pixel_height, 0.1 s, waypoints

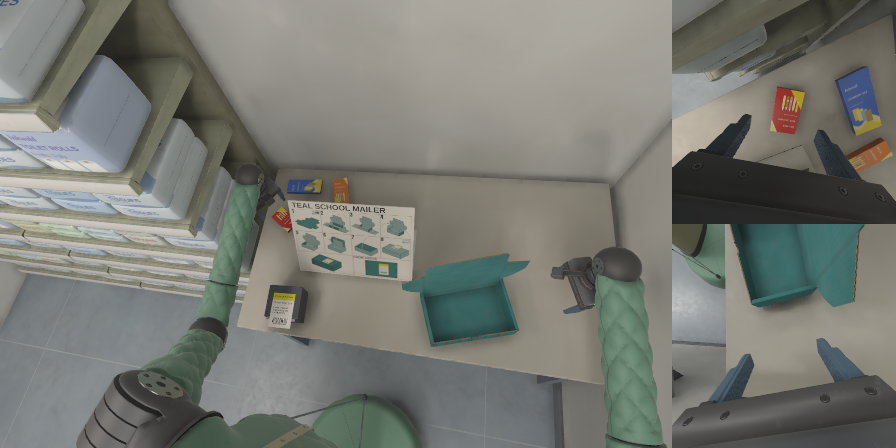R 391 1109 272, -22 98 0, -11 -3 99, 88. L -471 1207 659, 1 100 0, 74 -1 68, 88. Base. Camera 1325, -17 89 42, 98 19 0

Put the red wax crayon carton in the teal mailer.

R562291216500500500500 L277210078 B500500500
